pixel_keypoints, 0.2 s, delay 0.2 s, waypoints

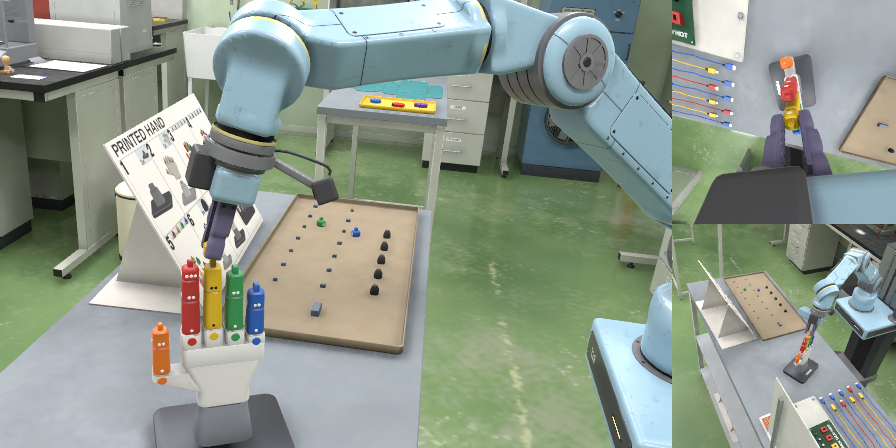R -122 21 668, -30 91 28, -31 -37 88, 15. Base. Camera 1430, 7 -93 -37

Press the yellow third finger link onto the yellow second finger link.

R409379508380552517377540497 B500500500
